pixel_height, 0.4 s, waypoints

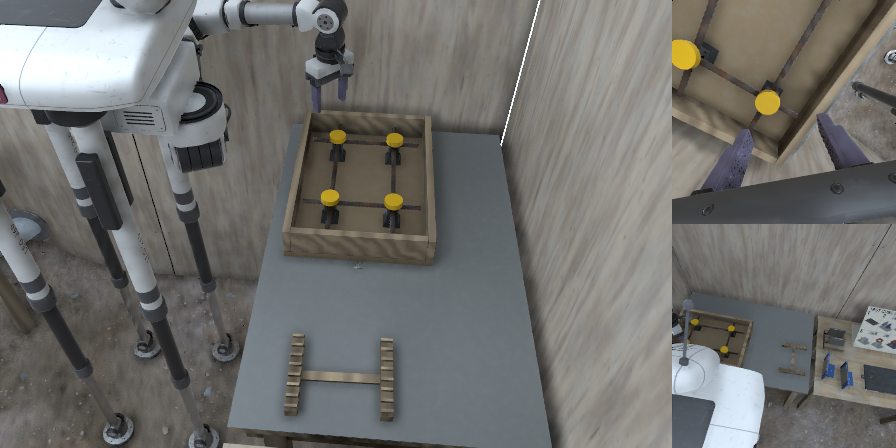R -9 857 1224, -1 100 -1, -76 -1 -64, 68. Base. Camera 1070, 1 73 69, 100 -1 0

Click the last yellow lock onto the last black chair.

done
